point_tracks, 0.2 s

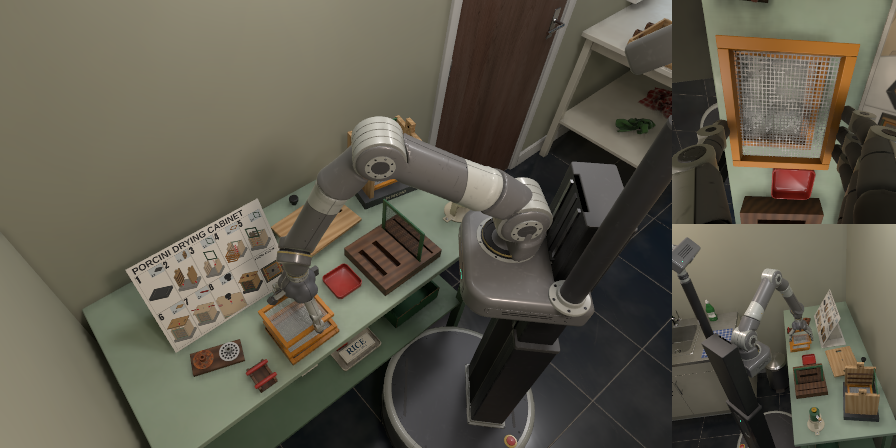R -102 245 1448, 1 63 78, -62 -60 50, 142, tips 0 -85 177, 30 81 179, 0 81 179, -30 81 179. Base. Camera 1357, -1 -64 -77
0: (298.0, 284.1, 1.355)
1: (317.3, 325.1, 1.408)
2: (284.9, 287.4, 1.488)
3: (0.000, -0.085, 0.177)
4: (0.030, 0.081, 0.179)
5: (0.000, 0.081, 0.179)
6: (-0.030, 0.081, 0.179)
base: (0.000, 0.000, 0.000)

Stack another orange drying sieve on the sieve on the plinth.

0: (303.1, 276.2, 1.351)
1: (320.0, 316.0, 1.408)
2: (290.6, 281.4, 1.481)
3: (0.000, -0.057, 0.182)
4: (0.030, 0.066, 0.182)
5: (0.000, 0.067, 0.182)
6: (-0.030, 0.066, 0.181)
